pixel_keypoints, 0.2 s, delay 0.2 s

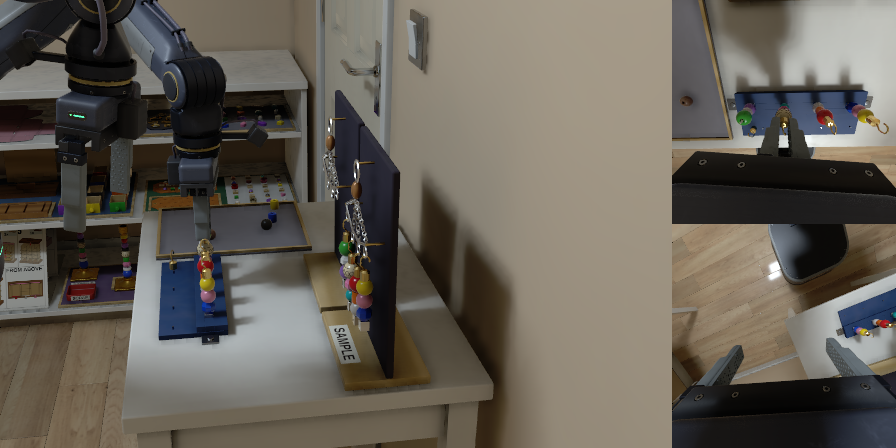R -253 -26 914, -12 92 38, 14 -36 92, 110. L -199 9 1286, 0 92 38, 6 38 -92, 11. Base. Camera 594, 0 -92 -38

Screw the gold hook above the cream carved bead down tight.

R266298500 L363394500367517495369499506 B500500500
